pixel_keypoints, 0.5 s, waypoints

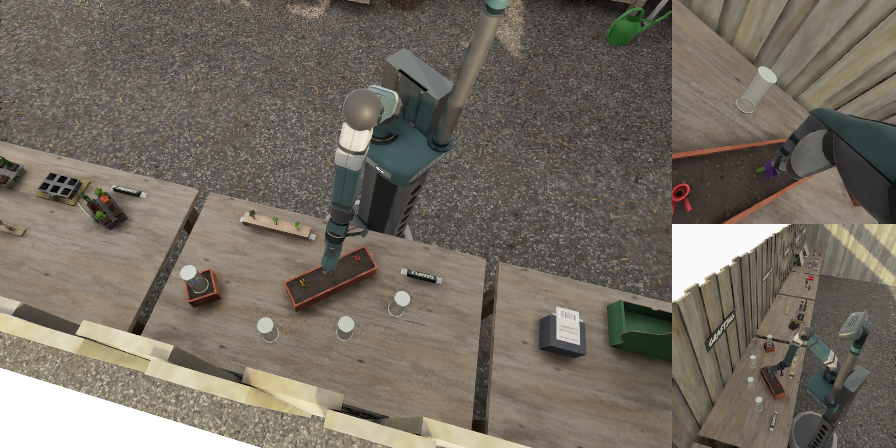R -15 157 1318, -2 46 89, -38 82 -43, 0, tips 15 41 124, 17 51 125, 6 44 72. Base. Camera 1376, 2 -46 -89

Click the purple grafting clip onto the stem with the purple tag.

R495547507496563506494571506t505535480i507465477m500500495 B500500500
